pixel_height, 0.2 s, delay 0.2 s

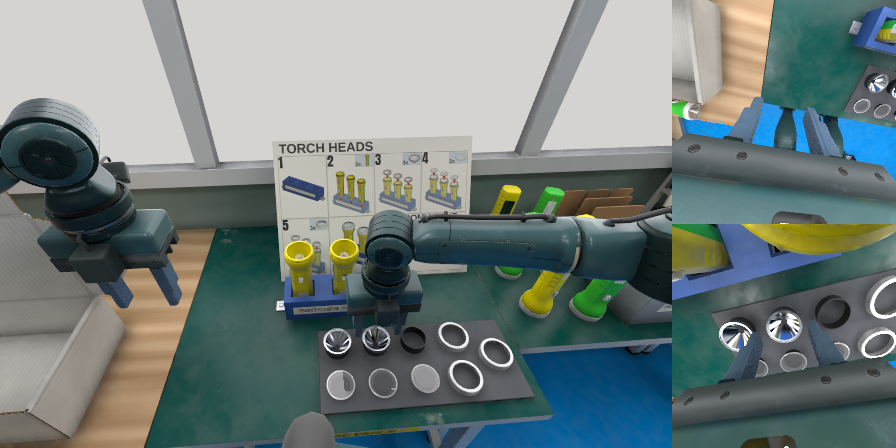R 72 488 302, 0 100 0, 100 0 7, 58. L -240 328 249, 0 100 0, 100 0 6, 52. Base. Head -4 40. Camera 549, 0 64 77, 100 0 0

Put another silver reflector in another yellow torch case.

R376329052500499500500 L147294221 B500500500 E501500
